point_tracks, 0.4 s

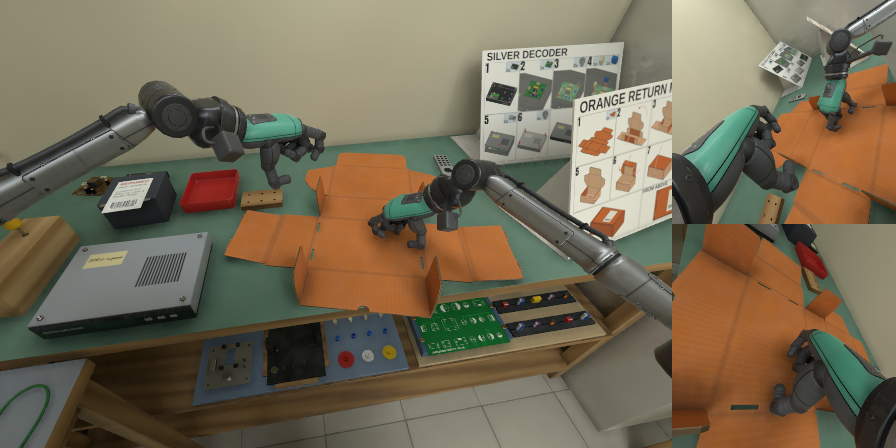R 129 41 621, 2 73 69, -89 -30 34, 30, tips 16 16 107, 16 78 107, 6 44 75, -10 40 66, -21 39 60. L -59 -92 506, 28 54 79, -73 65 -19, 31, tips 16 -15 107, 16 -79 108, 6 -43 74, -10 -40 66, -22 -40 60. Base. Head 7 34. Camera 456, -2 -73 -68
0: (402.6, 198.4, 0.538)
1: (406.1, 245.7, 0.612)
2: (383.8, 238.4, 0.629)
3: (0.016, 0.016, 0.107)
4: (0.016, 0.078, 0.107)
5: (0.006, 0.044, 0.075)
6: (-0.010, 0.040, 0.066)
7: (-0.021, 0.039, 0.060)
10: (270.5, 113.5, 0.411)
11: (290.8, 179.9, 0.501)
12: (312.5, 162.0, 0.511)
13: (0.016, -0.015, 0.107)
14: (0.016, -0.079, 0.108)
15: (0.006, -0.043, 0.074)
16: (-0.010, -0.040, 0.066)
17: (-0.022, -0.040, 0.060)
base: (0.000, 0.000, 0.000)
head: (0.120, 0.601)

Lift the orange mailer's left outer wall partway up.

0: (401.7, 201.1, 0.543)
1: (405.7, 248.1, 0.616)
2: (382.9, 240.5, 0.634)
3: (0.018, 0.015, 0.107)
4: (0.015, 0.080, 0.108)
5: (0.006, 0.043, 0.075)
6: (-0.010, 0.040, 0.067)
10: (228.7, 142.4, 0.484)
11: (246.2, 199.4, 0.568)
12: (269.7, 188.5, 0.574)
13: (0.016, -0.016, 0.107)
14: (0.016, -0.078, 0.107)
15: (0.006, -0.043, 0.075)
16: (-0.011, -0.040, 0.066)
17: (-0.021, -0.040, 0.060)
head: (0.118, 0.601)
